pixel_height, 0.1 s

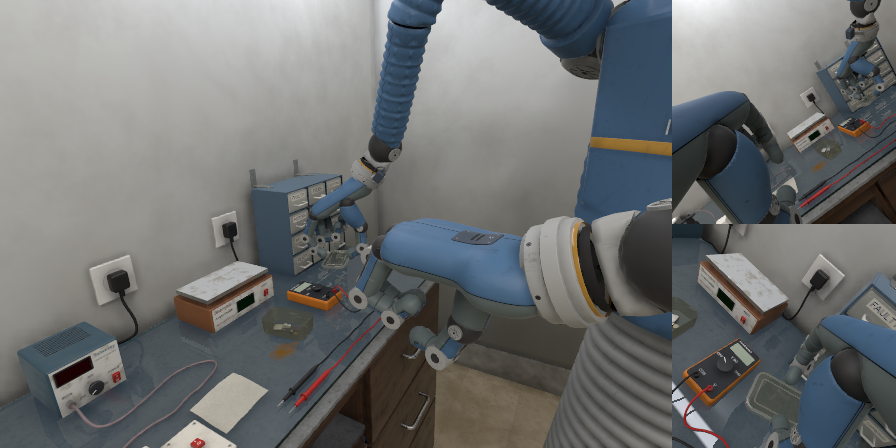R -16 379 936, 5 100 -1, -96 5 27, 32, tips 29 35 180, 30 115 181, 10 71 111, -18 66 98. L 65 275 433, -37 86 35, 63 50 -59, 22, tips 29 -42 177, 31 -109 179, 11 -70 119, -18 -65 106. Camera 458, -2 30 96, 100 5 0

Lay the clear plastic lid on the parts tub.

R330256089498477500485t500504499i500496499m500500501r500500500 L395323183500500500499t500500500i500500500m500500500r500500499
